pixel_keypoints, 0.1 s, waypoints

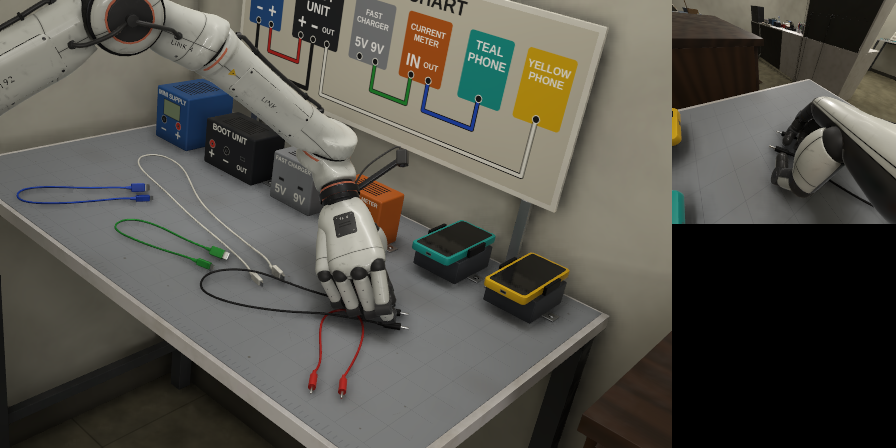R 87 143 1272, 34 86 37, -5 41 -91, 6, tips 24 46 155, 26 86 155, 9 62 106, -14 57 94, -31 56 85. Base. Camera 674, 14 -89 -44

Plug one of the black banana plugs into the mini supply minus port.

R528540499553629499553640503t500506500i500496502m500500500r500500500l500500500 B500501500
